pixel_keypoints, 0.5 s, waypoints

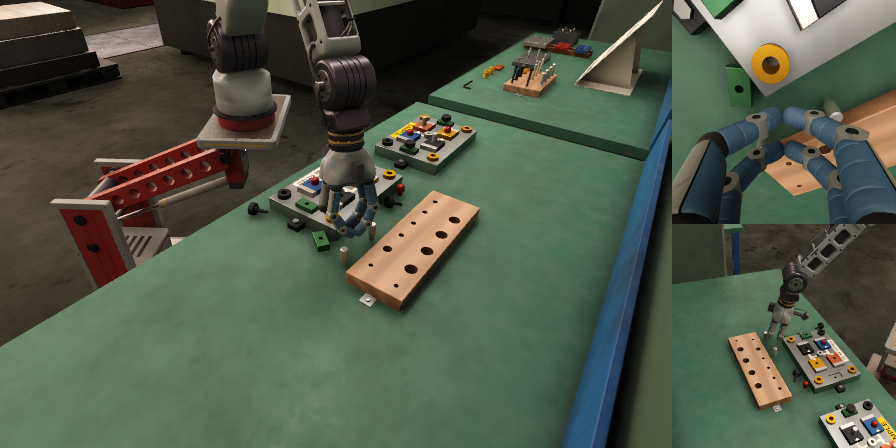R 26 4 730, 6 89 46, 92 -22 31, 0, tips 18 -8 145, 18 7 144, -18 7 145, -18 -7 144. Base. Camera 503, 2 -79 -61

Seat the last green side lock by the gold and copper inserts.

R509417510506510508519506511t500497502i500505503m500505502r500495502 B500500500
